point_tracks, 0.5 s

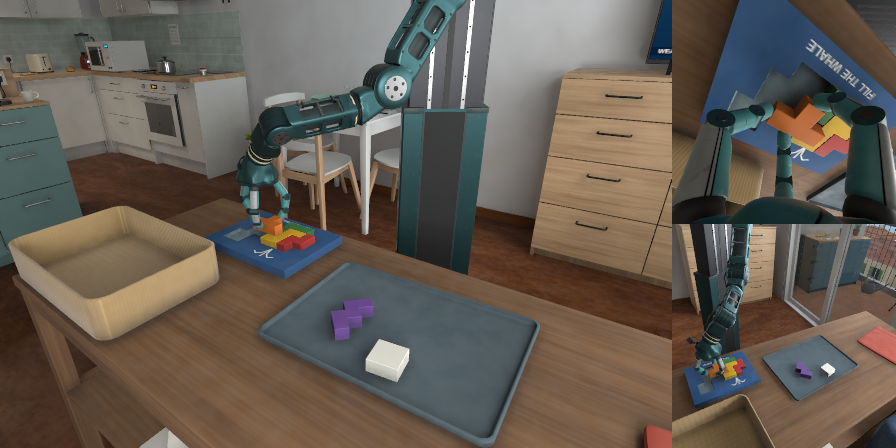R -181 -13 1035, 2 91 42, 83 22 -52, 47, tips 0 -24 153, 40 23 152, -22 13 152. Base. Camera 475, -2 -91 -42
0: (256.2, 170.4, 0.985)
1: (250.9, 214.7, 1.052)
2: (271.1, 220.7, 1.017)
3: (0.000, -0.024, 0.153)
4: (0.040, 0.023, 0.152)
5: (-0.022, 0.013, 0.152)
base: (0.000, 0.000, 0.000)

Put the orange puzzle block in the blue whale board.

0: (257.5, 174.9, 0.989)
1: (254.2, 219.4, 1.053)
2: (270.0, 224.2, 1.026)
3: (0.000, -0.022, 0.152)
4: (0.030, 0.018, 0.150)
5: (-0.013, 0.007, 0.148)
